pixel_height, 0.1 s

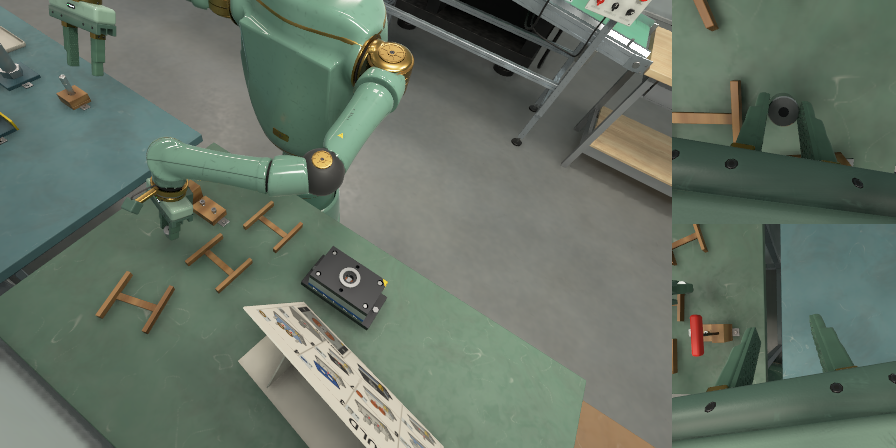R -463 488 671, -18 88 -43, -92 0 39, 51. L -288 717 421, -20 96 -18, -67 0 74, 29. Base. Camera 798, 12 83 55, 99 -14 0

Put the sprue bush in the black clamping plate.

R085064311500500500500 L189232093501491499471 B500500500
